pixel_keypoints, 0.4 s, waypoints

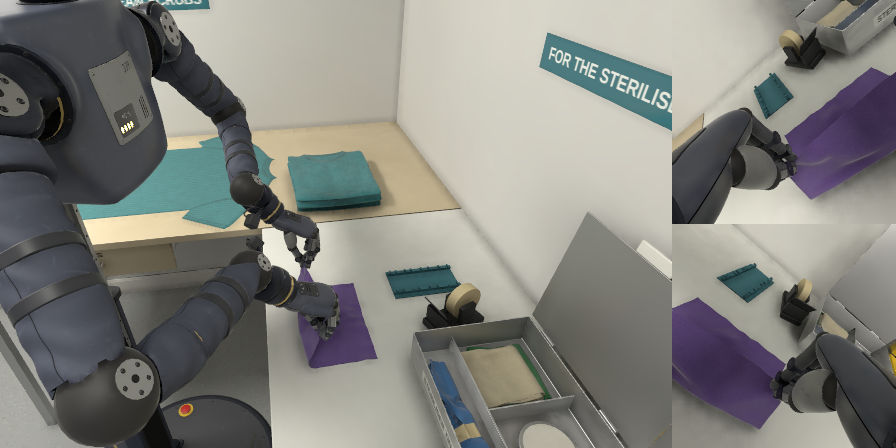R -34 197 885, 6 78 63, 96 -23 18, 0, tips 13 42 125, 22 48 125, 4 51 126, -12 47 121, -28 49 109. L -72 89 1052, 9 86 50, -100 10 1, 0, tips 16 -41 125, 22 -51 126, 4 -48 126, -12 -47 122, -28 -49 109. Base. Camera 1611, -1 -83 -56

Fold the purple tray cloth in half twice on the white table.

R494583510486648505496645507t502510497i499494498m500497498r500500500 L477490508472556505481556506t500488496i499508497m500504498r500500500l500499500 B500500500
